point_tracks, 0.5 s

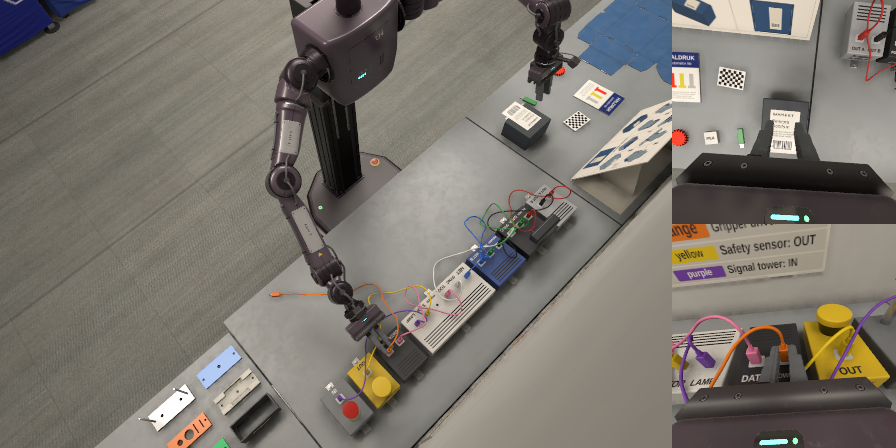R 147 359 1348, 65 76 -2, -74 63 -23, 12. L 680 -428 1527, 27 60 76, -74 63 -24, 29. Base. Camera 1438, -10 -46 -88
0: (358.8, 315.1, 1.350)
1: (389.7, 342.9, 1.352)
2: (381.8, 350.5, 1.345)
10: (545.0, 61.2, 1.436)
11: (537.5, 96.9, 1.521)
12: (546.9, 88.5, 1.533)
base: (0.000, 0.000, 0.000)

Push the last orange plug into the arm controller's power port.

0: (357.9, 314.3, 1.351)
1: (390.5, 340.2, 1.356)
2: (379.2, 351.2, 1.345)
10: (545.1, 61.3, 1.436)
11: (537.5, 97.0, 1.521)
12: (547.0, 88.6, 1.533)
